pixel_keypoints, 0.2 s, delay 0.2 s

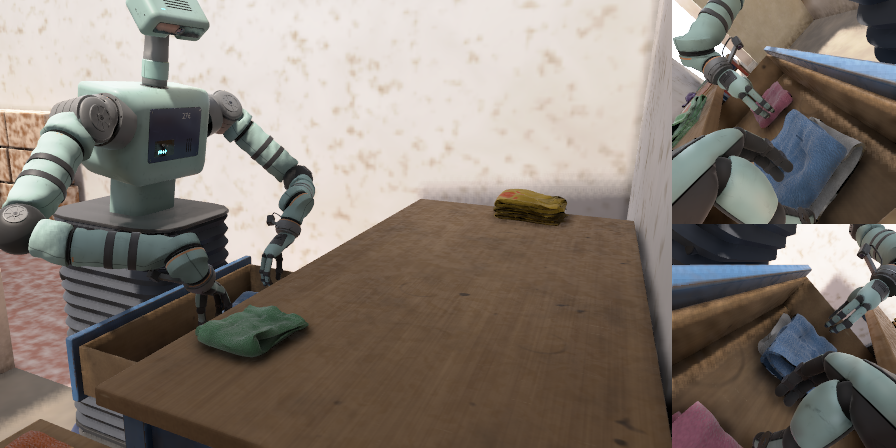R -263 211 1158, -2 98 22, 42 -19 89, 38, tips 12 14 105, 18 64 105, 3 65 106. L -157 136 1350, -3 97 22, 40 -19 90, 39, tips 13 -14 105, 18 -65 106, 4 -65 105. Base. Camera 1214, 1 -97 -25

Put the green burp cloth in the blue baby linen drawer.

R371528475366616482382604477t500501500i500500500m500500500 L435476487441543487430552492t500501500i500500500m500500500 B500500500
